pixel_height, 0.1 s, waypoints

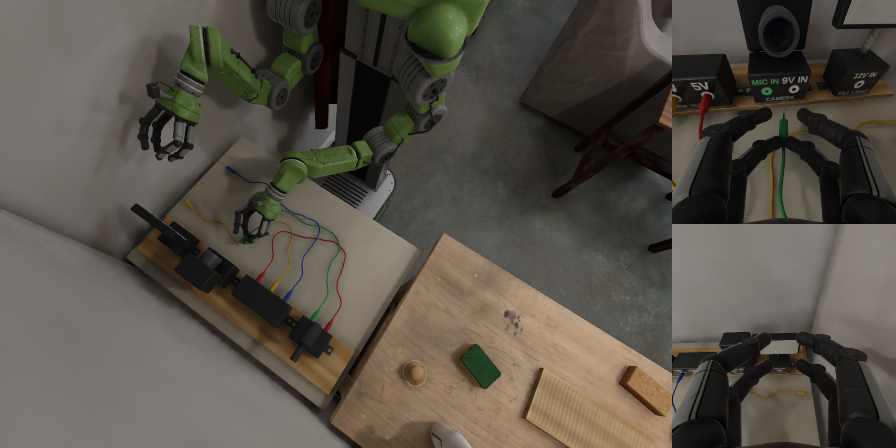R -381 663 425, -49 50 -71, -83 0 56, 27, tips 18 -21 146, 18 21 146, -18 21 147, -18 -21 147. L -236 945 319, -59 52 -62, -73 -1 68, 27, tips 18 21 146, 18 -21 147, -18 -9 145, -18 9 145. Base. Camera 1007, 4 93 35, 100 -4 0

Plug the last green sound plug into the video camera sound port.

R159149345500500500499m500500500r500499500 L243239062499490500499t500499501i500500501m500516492r500485492 B500500500
